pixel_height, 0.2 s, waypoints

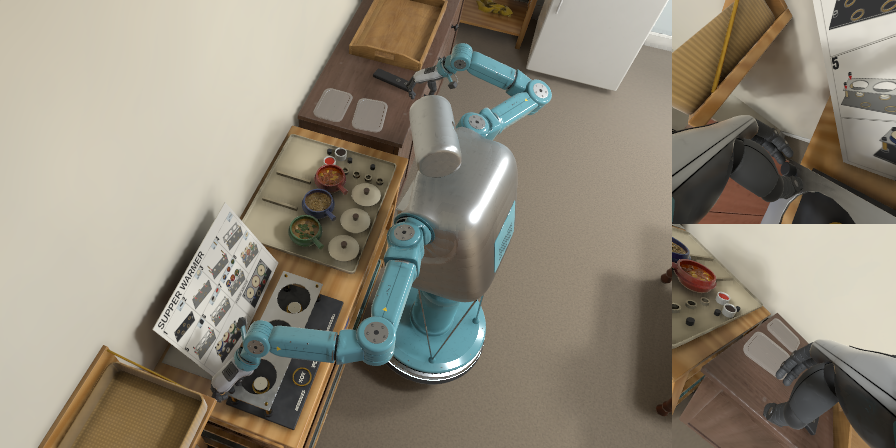R 346 1401 1524, 0 100 0, -94 0 34, 37, tips 15 21 124, 24 73 125, 7 73 125. L -236 1471 479, 0 100 0, 76 0 65, 29, tips 15 -24 125, 24 -69 126, 6 -69 125. Base. Camera 1579, 2 82 57, 100 -3 0

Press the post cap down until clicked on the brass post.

R420096178500499500499t500500500i500500500m500500500 L229386116501501500501t499501500i501500500m500499500 B500500500
